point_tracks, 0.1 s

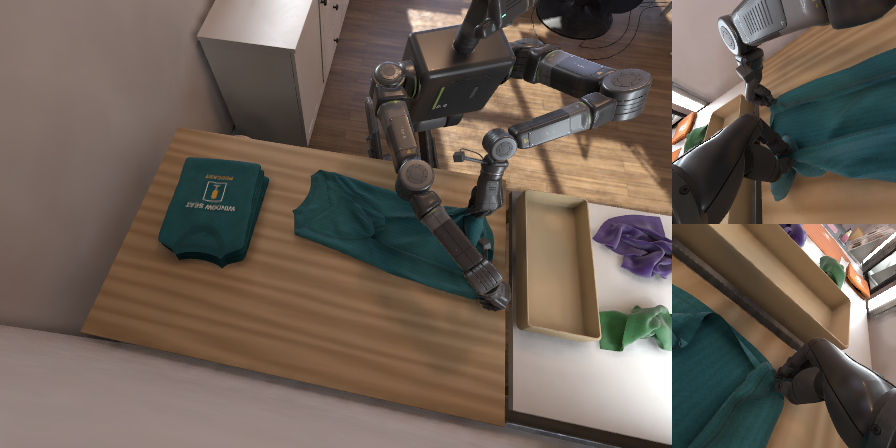R 447 211 1049, -12 37 92, 98 21 5, 0, tips 14 40 124, 22 51 126, 3 49 127, -13 47 121, -27 49 109. L 414 -45 1053, -1 33 94, -3 -94 33, 0, tips 15 -38 125, 21 -52 126, 6 -50 125, -13 -47 121, -28 -49 109. Base. Camera 1070, -1 -40 -92
0: (504.3, 283.9, 0.938)
1: (478.4, 291.5, 1.048)
2: (484.7, 292.8, 1.049)
3: (0.014, 0.040, 0.124)
4: (0.022, 0.051, 0.126)
5: (0.003, 0.049, 0.127)
6: (-0.013, 0.047, 0.121)
7: (-0.027, 0.049, 0.109)
10: (487.3, 191.9, 0.940)
11: (469.9, 205.2, 1.056)
12: (470.9, 211.3, 1.050)
13: (0.015, -0.038, 0.125)
14: (0.021, -0.052, 0.126)
15: (0.006, -0.050, 0.125)
16: (-0.013, -0.047, 0.121)
17: (-0.028, -0.049, 0.109)
base: (0.000, 0.000, 0.000)

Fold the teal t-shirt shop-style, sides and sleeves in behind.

0: (504.3, 284.0, 0.939)
1: (478.5, 291.6, 1.048)
2: (484.8, 292.9, 1.049)
3: (0.020, 0.077, 0.105)
4: (0.019, 0.030, 0.116)
5: (0.005, 0.036, 0.120)
6: (-0.013, 0.047, 0.122)
10: (484.3, 187.7, 0.953)
11: (468.5, 201.0, 1.070)
12: (469.6, 206.9, 1.063)
13: (0.020, -0.075, 0.105)
14: (0.019, -0.028, 0.115)
15: (0.005, -0.040, 0.120)
17: (-0.028, -0.050, 0.109)
base: (0.000, 0.000, 0.001)
